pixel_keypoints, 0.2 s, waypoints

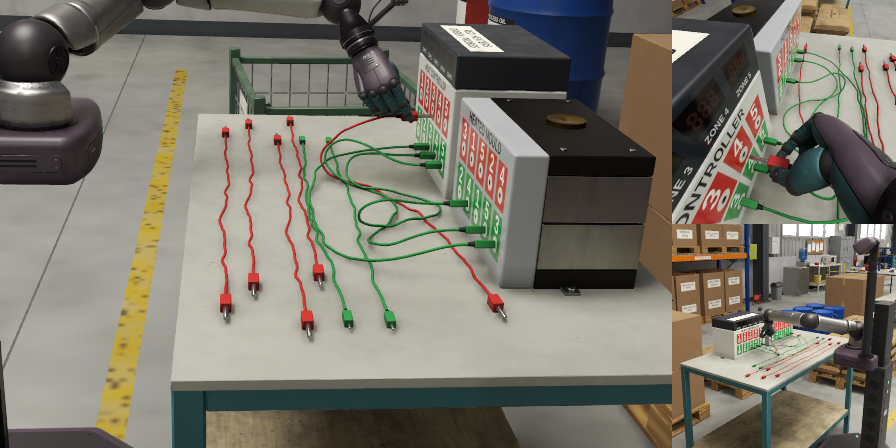R 130 -202 1797, 51 73 46, 4 52 -86, 4, tips 17 32 125, 16 57 126, 6 45 63, -10 43 56, -22 42 51. Base. Camera 574, 5 -93 -36

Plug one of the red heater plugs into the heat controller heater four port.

R540254501570330499572336502t500512497i501488496m500500500r500500500l501499500
